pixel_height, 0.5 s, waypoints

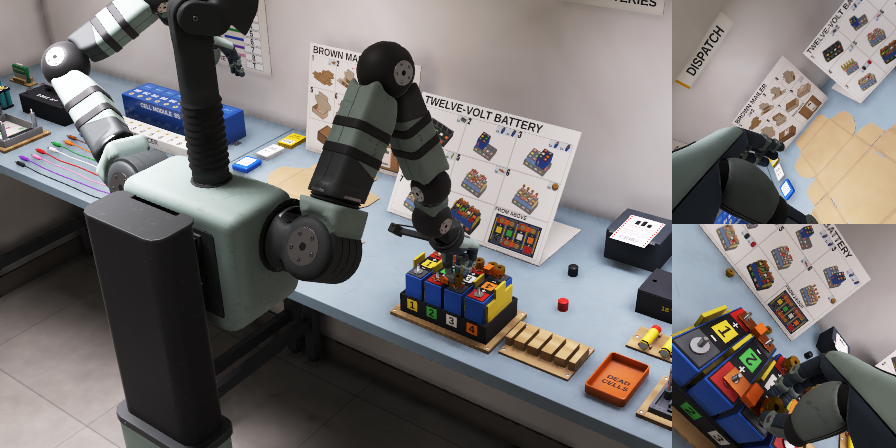R 178 960 1452, 0 100 1, 65 -1 76, 13, tips 13 26 105, 20 50 105, 4 53 105, -9 36 47. L -279 687 1844, 0 100 0, -63 0 -78, 81, tips 13 10 103, 18 -89 104, 3 -89 105, -11 -90 102. Base. Camera 1087, -3 50 87, 100 6 0

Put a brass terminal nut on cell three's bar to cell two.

R457274127500592500487t502517495i498492497m500491496r500500500 L223078400 B500500500
